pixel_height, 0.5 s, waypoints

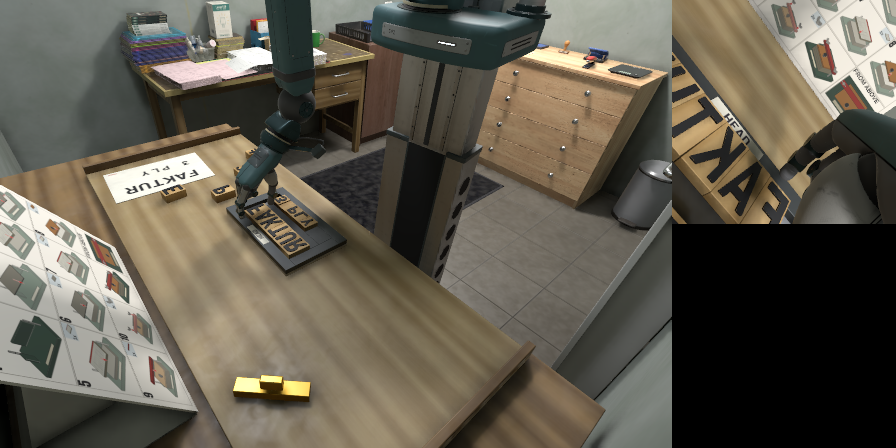R -156 485 669, -9 99 9, -71 0 -70, 42, tips 14 7 125, 15 83 126, 7 44 67. Camera 534, 3 62 79, 100 -4 0

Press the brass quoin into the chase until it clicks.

R253219075479480533497t501501500i500501500m500499507
